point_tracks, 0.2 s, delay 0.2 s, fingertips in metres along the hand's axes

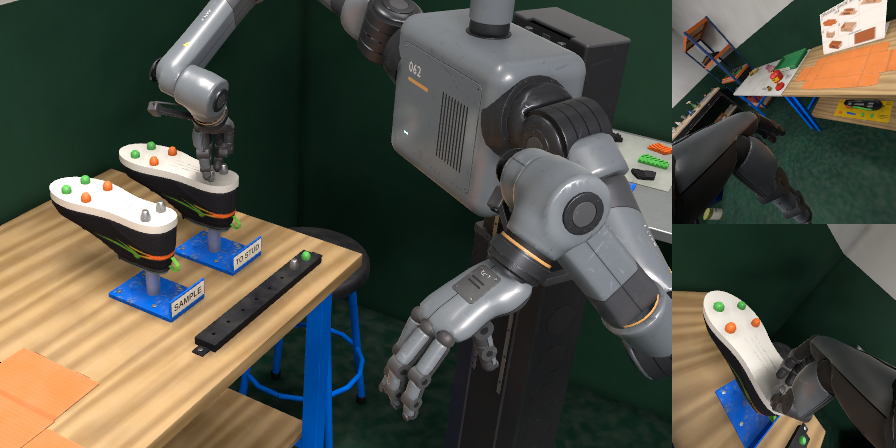R -243 -108 1741, -6 87 48, 11 -48 87, 22, tips 17 27 123, 25 66 125, 6 66 125, -13 40 67. L 112 157 949, -5 87 49, 89 -18 42, 96, tips 17 13 122, 29 -106 123, 6 -107 125, -18 -107 121. Base. Camera 978, 5 -87 -49
0: (207.6, 108.0, 1.683)
1: (205.5, 171.2, 1.723)
2: (210.7, 161.9, 1.759)
3 thumb: (0.017, 0.027, 0.123)
4 index: (0.025, 0.066, 0.125)
5 middle: (0.006, 0.066, 0.125)
6 ring: (-0.013, 0.040, 0.067)
10: (454.7, 276.4, 0.890)
11: (487.2, 359.2, 0.974)
12: (393.8, 387.3, 0.925)
13 thumb: (0.017, 0.013, 0.122)
14 index: (0.029, -0.106, 0.123)
15 middle: (0.006, -0.107, 0.125)
16 ring: (-0.018, -0.107, 0.121)
base: (0.000, 0.000, 0.000)

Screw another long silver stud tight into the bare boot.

0: (207.7, 111.8, 1.683)
1: (215.8, 173.6, 1.730)
2: (201.1, 166.6, 1.753)
3 thumb: (0.017, 0.028, 0.123)
5 middle: (0.006, 0.066, 0.124)
10: (455.0, 275.5, 0.891)
11: (487.3, 358.4, 0.974)
12: (394.0, 386.3, 0.926)
